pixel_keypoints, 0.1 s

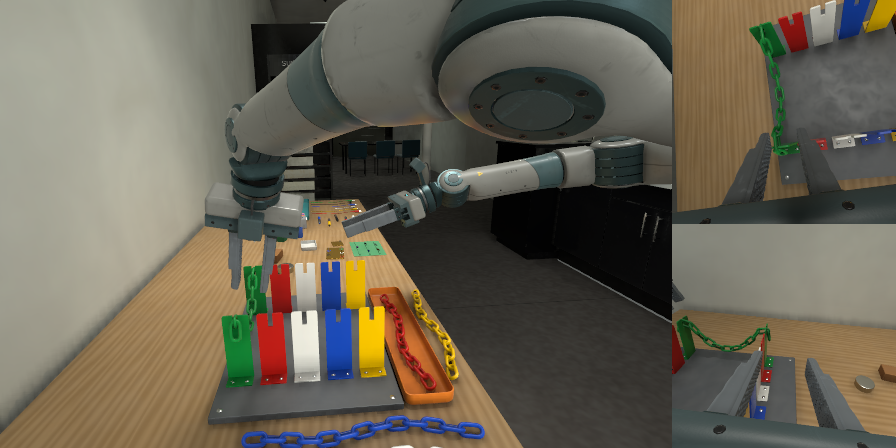R 30 9 873, -93 36 1, -7 -21 97, 56. L -140 93 610, -18 79 58, 98 15 11, 34. Camera 437, -3 -96 -27

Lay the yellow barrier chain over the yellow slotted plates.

R560477500 L436493501449585497418572513
